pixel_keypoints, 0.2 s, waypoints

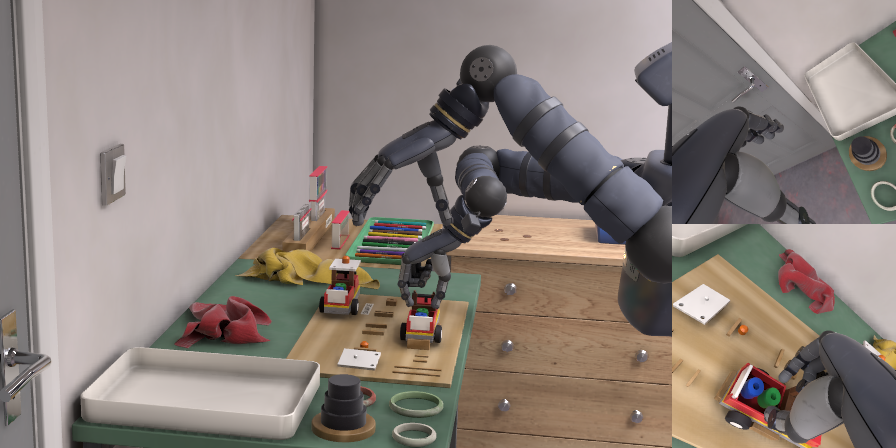R 155 138 2022, -2 97 24, -98 -6 17, 18, tips 15 23 124, 15 69 125, 6 43 73, -10 41 64, -22 40 57. L 90 -12 1513, -2 97 24, 100 3 -5, 96, tips 15 12 123, 21 -106 124, 4 -106 125, -13 -107 122, -28 -104 102. Camera 1550, 2 -97 -24

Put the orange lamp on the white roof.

R574504492579601492564600491t501509499i501492499m500500497r500500498l501500499 L568355500
